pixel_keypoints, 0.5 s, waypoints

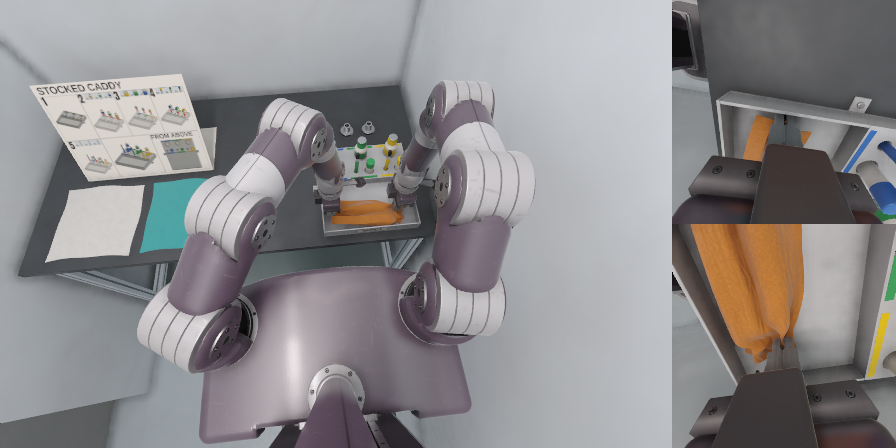R 196 -60 937, -1 41 91, -10 -91 41, 4. L -16 -42 927, 0 41 91, -10 -91 41, 3. Base. Head -6 66. Camera 854, 0 -41 -91

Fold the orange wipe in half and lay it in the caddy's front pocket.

R568439491561477491559463495 L493449492494471495494485491 B500500500 E502498
